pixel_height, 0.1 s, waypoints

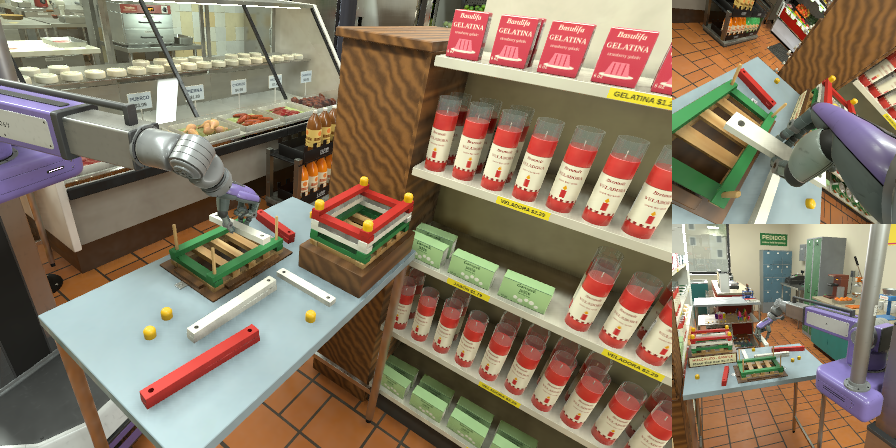R -185 491 801, 1 100 0, 59 0 80, 19, tips 15 31 121, 24 65 123, 6 66 123, -8 28 66, -16 31 57. Base. Camera 656, 5 50 86, 100 -9 0

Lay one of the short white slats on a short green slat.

R196216174501498501487t502516494i499490498m500492497r500500498l501500502 B500500500
